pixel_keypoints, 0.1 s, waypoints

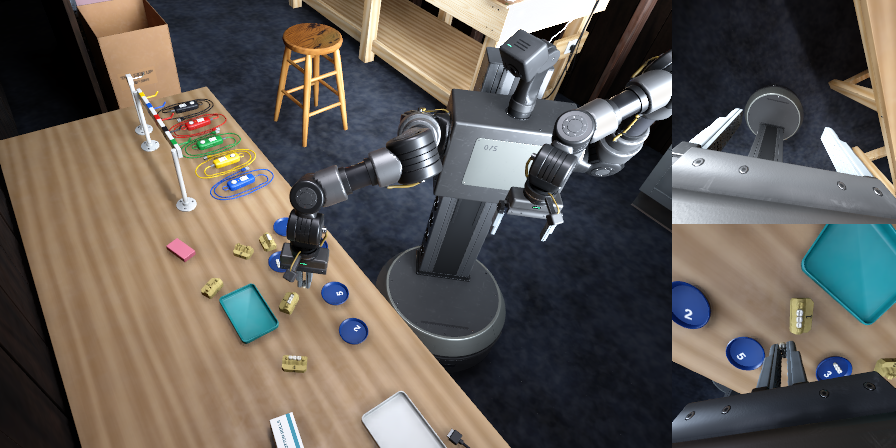R -80 147 1191, -6 68 73, -99 -13 4, 9. L 441 18 1139, -6 68 73, -99 -13 4, 110. Camera 1046, 6 -68 -73

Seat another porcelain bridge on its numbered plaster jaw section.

R455526516459573513452569517 L699456500
